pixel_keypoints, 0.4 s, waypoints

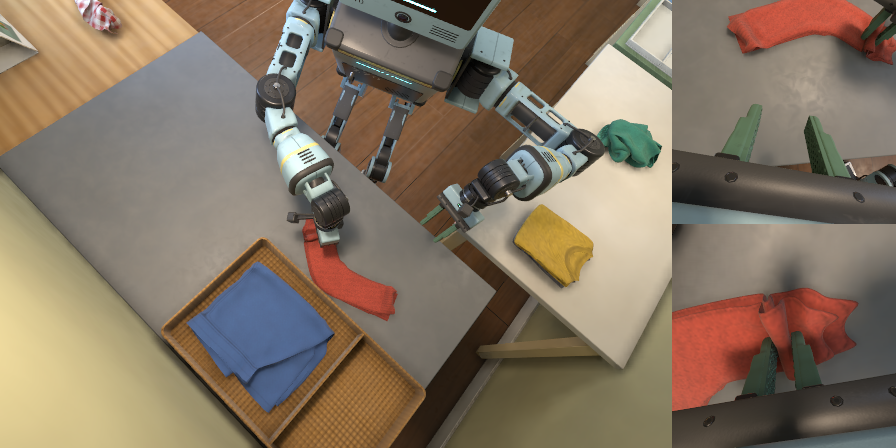R -41 32 1084, -14 34 93, -24 -92 31, 17. L 249 14 1000, -58 56 59, -54 -81 23, 45. Base. Camera 1041, 14 -34 -93

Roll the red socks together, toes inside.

R489496501486524503484513499 L630466500
